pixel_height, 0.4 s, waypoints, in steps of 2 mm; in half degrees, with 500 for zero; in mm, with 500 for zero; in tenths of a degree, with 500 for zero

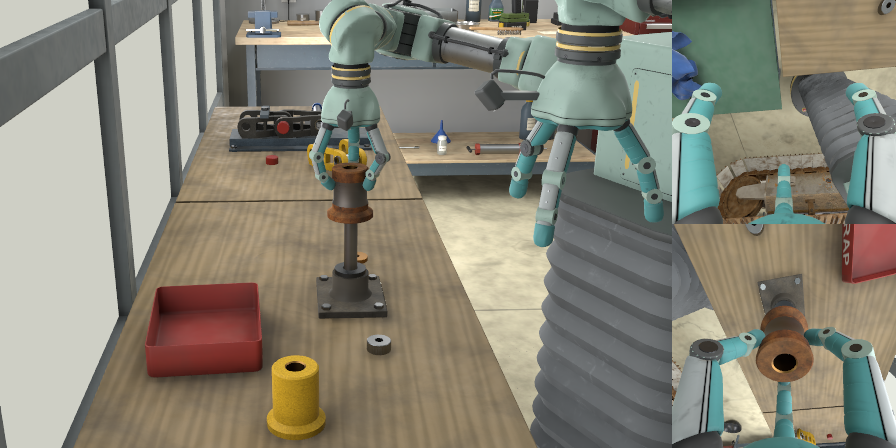R 24 387 1264, 0 100 0, -80 0 59, 50, tips 0 -33 146, 29 17 146, -28 17 146. L 239 275 796, 0 100 0, -46 0 89, 142, tips 0 82 147, 71 -41 147, -71 -41 147. Base. Camera 1448, 0 34 94, 100 0 0

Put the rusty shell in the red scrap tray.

R315152556500499501485t500533484i459476472m540477473 L571207586500500500500 B500500500
